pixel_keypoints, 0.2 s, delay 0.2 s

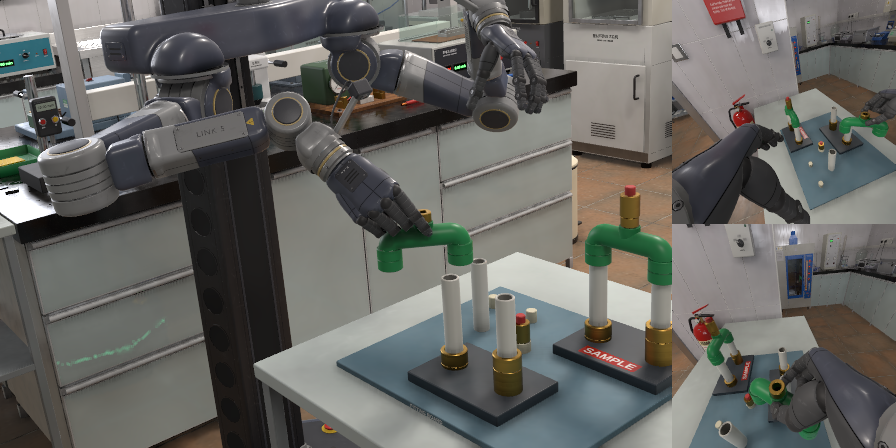R 117 1 1198, 69 60 40, 27 29 -92, 13, tips 15 27 124, 15 64 125, 7 44 63, -10 42 56, -22 41 51. L 265 -198 1405, -20 98 1, -59 -13 80, 96, tips 15 12 123, 21 -106 124, 4 -106 125, -13 -107 122, -28 -104 102. Base. Camera 629, -10 -94 -33

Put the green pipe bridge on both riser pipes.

R535411492596497470597504479t501511497i502490497m500500500r500500500l500501500 L674212500634318500687320500 B500500500
